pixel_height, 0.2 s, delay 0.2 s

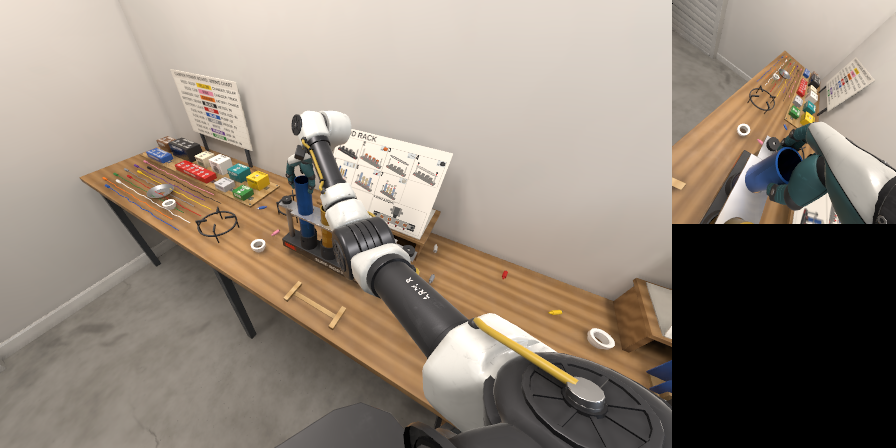R -102 434 649, 0 100 0, -82 0 57, 43, tips 16 16 125, 24 74 126, 6 74 125, -10 38 58, -22 42 51. Base. Head -28 42. Camera 763, 0 67 74, 100 0 0

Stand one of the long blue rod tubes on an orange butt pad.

R302187321500500500485t501518496i499491498m500491497r500501500l500500500
